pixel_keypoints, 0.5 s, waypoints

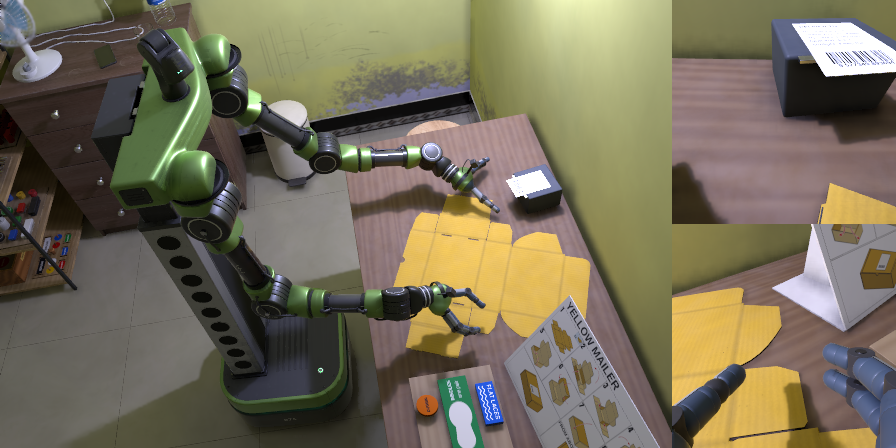R 384 254 1694, 90 44 6, -35 78 -51, 62, tips 0 -40 146, 12 39 147, -12 39 147. L 516 -124 2017, 95 16 28, 4 80 -59, 126, tips 0 102 127, 12 -103 129, -12 -103 129. Base. Camera 2339, -16 -62 -77

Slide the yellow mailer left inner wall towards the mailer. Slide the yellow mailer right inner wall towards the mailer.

R597619516638630515632664518t500500500i500500500m500500500 L602442512638477512631427512t500501499i500500500m500500500 B500500500
